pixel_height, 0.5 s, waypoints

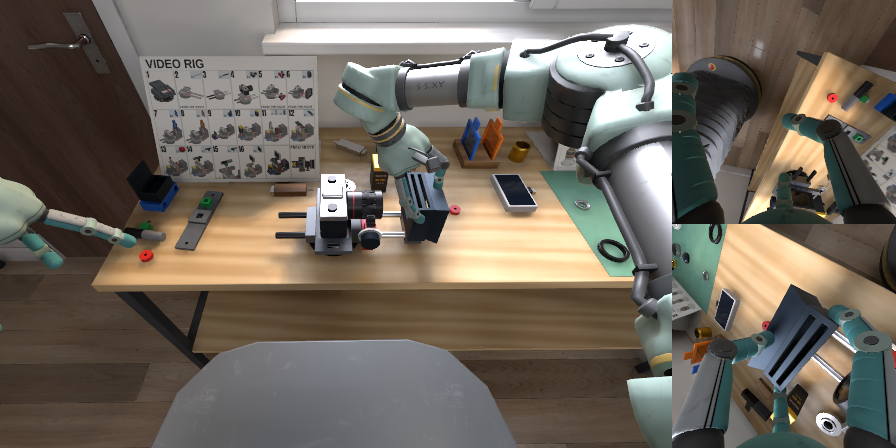R 178 421 452, 57 82 0, -82 57 0, 86, tips 0 -21 147, 61 26 149, -60 28 148. L -403 376 246, 0 100 0, -78 0 63, 120, tips 0 6 145, 86 -49 137, -86 -49 138. Base. Head -1 49. Camera 566, 0 76 65, 100 0 0

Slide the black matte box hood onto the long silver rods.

R422186150500500499485i485497502m515496502 Lt500500500i501500500m500500500 B500500500
